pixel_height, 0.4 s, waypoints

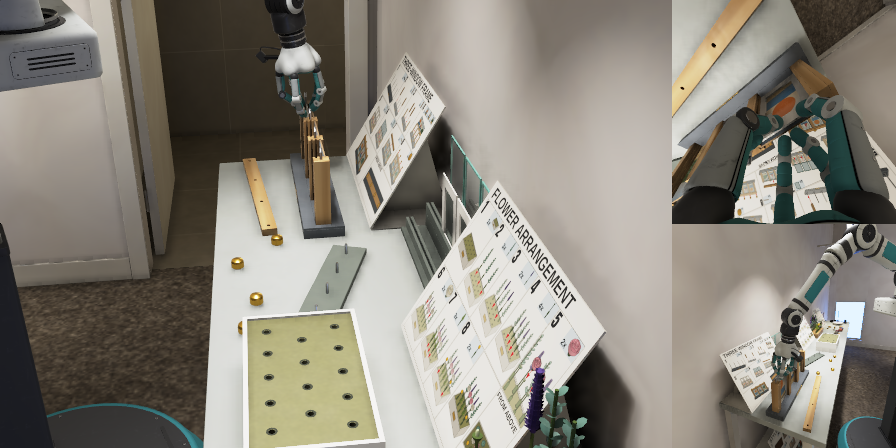R -80 604 1809, 16 99 6, 98 -16 10, 16, tips 0 -15 145, 34 -11 147, 9 14 146, -9 14 146, -35 -11 146. Base. Camera 784, -1 45 89, 100 2 0

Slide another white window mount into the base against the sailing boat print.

R306104180500500500501t500499502i500500500m501499501r500499500l500500500
